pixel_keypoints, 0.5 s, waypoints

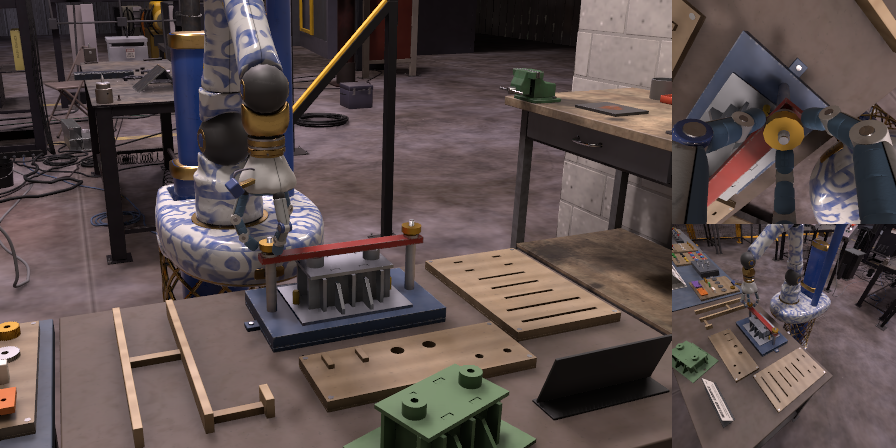R -110 29 1178, 0 94 33, -52 -28 81, 37, tips 0 -27 146, 23 13 147, -22 14 146. Base. Camera 1388, 0 -94 -33

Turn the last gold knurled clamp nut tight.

R431420501450529512417521490t500499500i502501500m498501500 B500500500
